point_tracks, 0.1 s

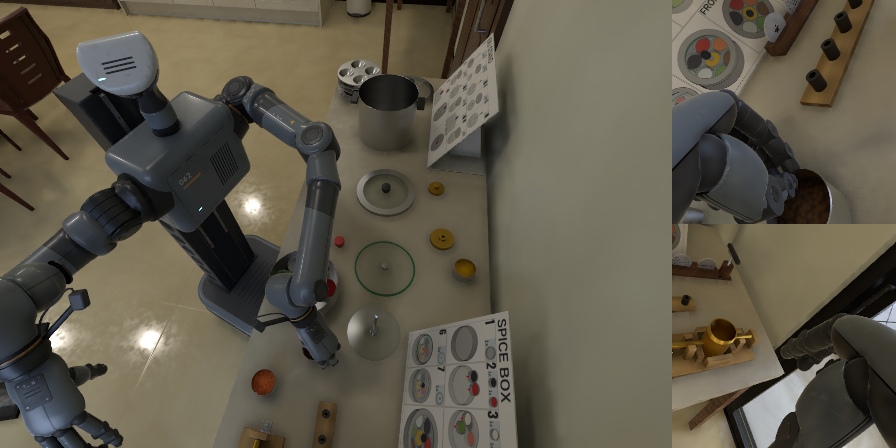R -374 291 536, 5 54 84, 45 74 -50, 96, tips 17 -13 122, 29 106 123, 6 107 125, -18 107 121. L -38 320 817, 5 55 83, -67 -60 44, 0, tips 17 -45 120, 24 -56 123, 6 -54 122, -13 -40 59. Base. Camera 898, -5 -54 -84
0: (43.6, 396.8, 0.435)
1: (98.8, 369.8, 0.565)
2: (105.8, 443.3, 0.506)
3: (0.017, -0.013, 0.122)
4: (0.029, 0.106, 0.123)
5: (0.006, 0.107, 0.125)
6: (-0.018, 0.107, 0.121)
10: (314.6, 341.2, 0.717)
11: (316.9, 350.6, 0.821)
12: (322.2, 356.9, 0.812)
13: (0.017, -0.045, 0.120)
14: (0.024, -0.056, 0.123)
15: (0.006, -0.054, 0.122)
16: (-0.013, -0.040, 0.059)
base: (0.000, 0.000, 0.000)

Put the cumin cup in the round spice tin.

0: (43.8, 396.9, 0.435)
1: (98.9, 369.9, 0.565)
2: (105.9, 443.4, 0.506)
10: (314.7, 341.5, 0.717)
11: (316.9, 350.7, 0.821)
12: (322.2, 357.0, 0.813)
13: (0.021, -0.071, 0.104)
14: (0.023, -0.038, 0.115)
15: (0.006, -0.041, 0.115)
16: (-0.013, -0.041, 0.057)
